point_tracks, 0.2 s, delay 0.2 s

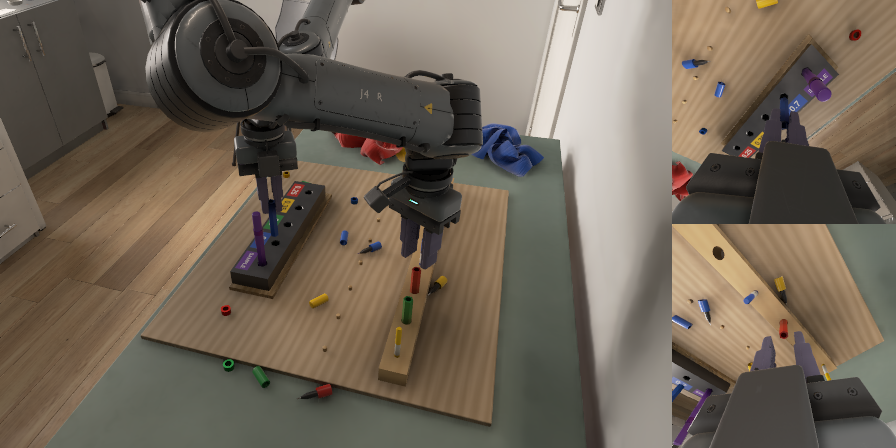R 129 45 804, 1 81 59, 68 43 -60, 28. L -112 -36 894, 2 81 58, -98 14 -17, 12. Base. Camera 1426, -1 -81 -59
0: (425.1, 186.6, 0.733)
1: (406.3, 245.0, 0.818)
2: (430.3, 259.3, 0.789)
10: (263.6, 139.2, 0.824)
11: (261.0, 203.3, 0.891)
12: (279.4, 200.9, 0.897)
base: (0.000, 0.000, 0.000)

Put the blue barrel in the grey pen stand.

0: (422.5, 194.8, 0.741)
1: (404.8, 251.9, 0.826)
2: (428.6, 266.1, 0.797)
10: (265.0, 148.2, 0.834)
11: (265.4, 210.0, 0.903)
12: (276.8, 208.5, 0.907)
